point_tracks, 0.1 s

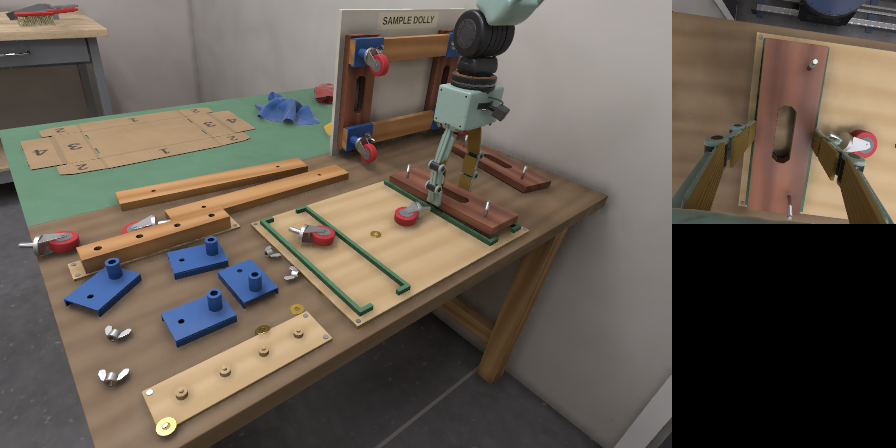R 271 -81 986, -4 85 52, -79 29 -54, 99. Base. Camera 1297, 7 -84 -54
0: (459.8, 140.0, 0.923)
1: (465.2, 182.5, 1.018)
2: (433.0, 194.9, 0.953)
base: (0.000, 0.000, 0.000)

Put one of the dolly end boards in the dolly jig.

0: (460.9, 142.5, 0.921)
1: (464.1, 184.8, 1.016)
2: (434.7, 196.4, 0.957)
